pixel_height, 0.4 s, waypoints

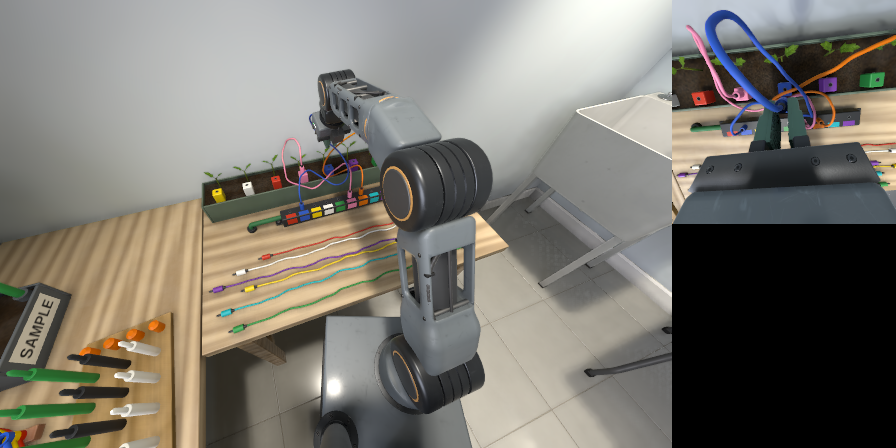R -19 380 601, -12 89 43, 92 -6 38, 13. Base. Head 1 53. Camera 603, 0 80 60, 100 0 0

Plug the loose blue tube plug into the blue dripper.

R330157163505507509487 B500500500
